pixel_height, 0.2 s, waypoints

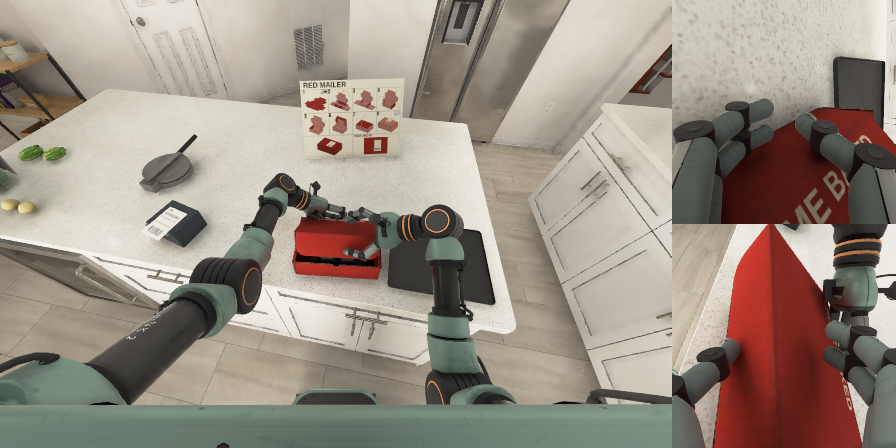R 36 532 378, -78 56 28, 10 -33 94, 68, tips 0 -45 145, 12 41 147, -12 40 147. L 17 637 521, 73 67 12, 68 -68 -28, 17, tips 0 18 146, 12 -16 147, -12 -16 146. Base. Head 0 52. Camera 687, 0 79 62, 100 0 0

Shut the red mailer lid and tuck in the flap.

R349232154504500499485t500505500i500500499m500500500 L340218048500499499501t500500500i500500500m500499500 B500500500
